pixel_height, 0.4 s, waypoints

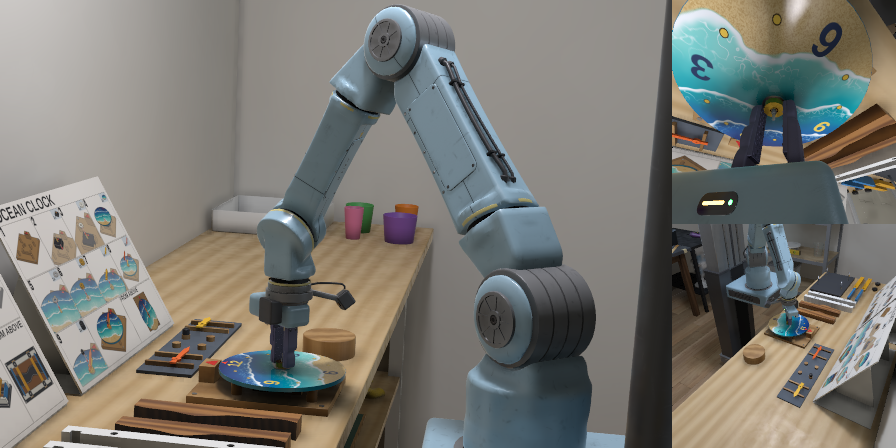R -52 476 1602, 0 100 -1, 60 -1 -80, 21. Base. Camera 534, 1 17 99, 100 -5 0

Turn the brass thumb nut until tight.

R280358057501608498479 B500500500
